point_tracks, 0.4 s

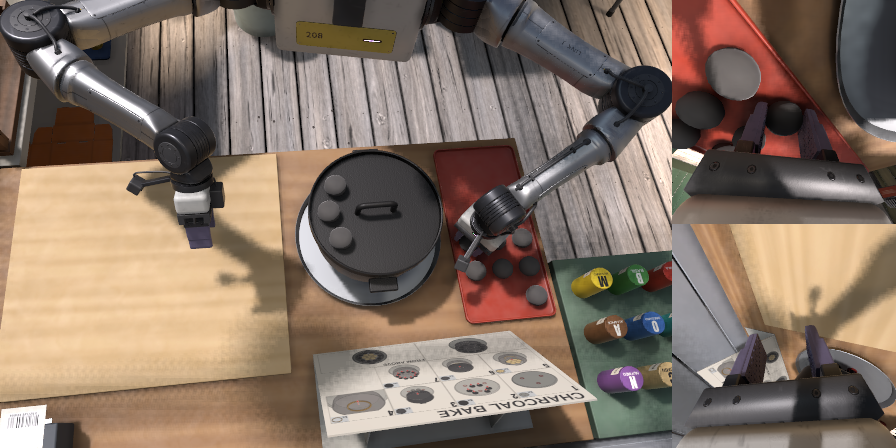R -241 13 923, 0 80 59, -11 -59 80, 50. L 298 37 1131, -6 37 93, -72 -66 21, 41. Base. Camera 1075, 6 -37 -93
0: (190.0, 172.8, 0.851)
1: (199.4, 242.3, 0.895)
2: (203.0, 218.9, 0.950)
10: (488.6, 219.5, 1.020)
11: (459.4, 230.6, 1.137)
12: (480.6, 249.1, 1.124)
base: (0.000, 0.000, 0.000)

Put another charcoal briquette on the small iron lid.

10: (489.3, 218.5, 1.015)
11: (461.9, 231.4, 1.132)
12: (479.7, 246.8, 1.121)
